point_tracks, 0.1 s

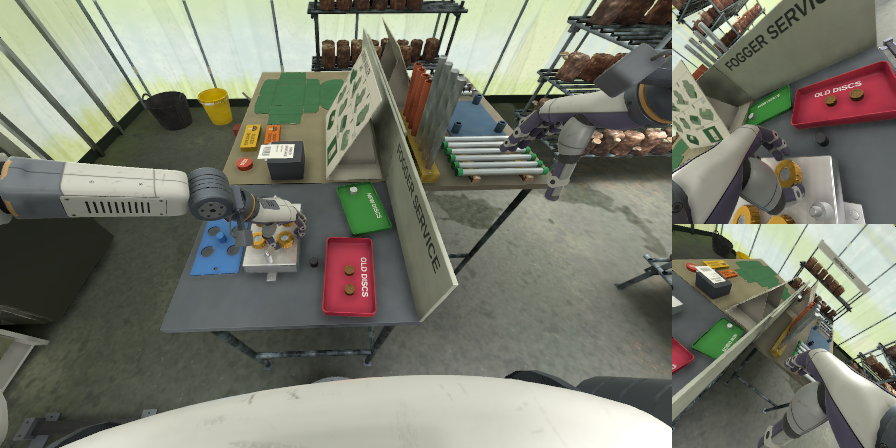R 307 -91 381, 0 61 79, -10 -78 61, 96, tips 15 -12 123, 21 106 124, 4 106 125, -13 107 122, -28 104 102. L -123 35 598, 0 61 79, -85 42 -32, 45, tips 22 -17 124, 24 -77 125, 6 -77 125, -10 -40 66, -21 -39 60. Base. Head -6 52. Camera 555, 0 -61 -79
0: (592.2, 84.8, 0.286)
1: (552.2, 191.1, 0.346)
2: (508.4, 144.2, 0.417)
3: (0.015, -0.012, 0.123)
4: (0.021, 0.106, 0.124)
5: (0.004, 0.106, 0.125)
6: (-0.013, 0.107, 0.122)
7: (-0.028, 0.104, 0.102)
10: (276.3, 204.6, 0.504)
11: (273.5, 242.7, 0.588)
12: (297.3, 231.4, 0.609)
13: (0.022, -0.017, 0.124)
14: (0.024, -0.077, 0.125)
15: (0.006, -0.077, 0.125)
16: (-0.010, -0.040, 0.066)
17: (-0.021, -0.039, 0.060)
base: (0.000, 0.000, 0.000)
head: (-0.102, 0.909)

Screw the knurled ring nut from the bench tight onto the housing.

0: (592.4, 84.7, 0.287)
1: (552.4, 190.9, 0.346)
2: (508.7, 144.1, 0.417)
10: (274.8, 203.7, 0.505)
11: (271.2, 242.4, 0.588)
12: (297.0, 230.3, 0.611)
13: (0.017, -0.013, 0.124)
14: (0.024, -0.076, 0.125)
17: (-0.021, -0.039, 0.059)
